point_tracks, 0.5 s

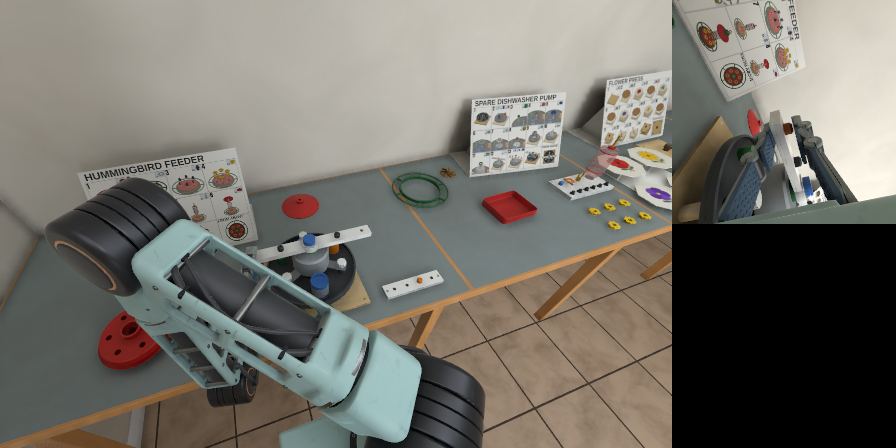R -204 86 710, -8 -70 71, 0 -71 -71, 27. Base. Camera 727, 0 -70 -71
0: (244.9, 301.9, 0.625)
1: (253.7, 263.9, 0.727)
2: (249.8, 252.0, 0.694)
base: (0.000, 0.000, 0.000)

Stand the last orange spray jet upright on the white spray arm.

0: (244.3, 305.6, 0.619)
1: (254.1, 269.0, 0.727)
2: (248.5, 252.2, 0.680)
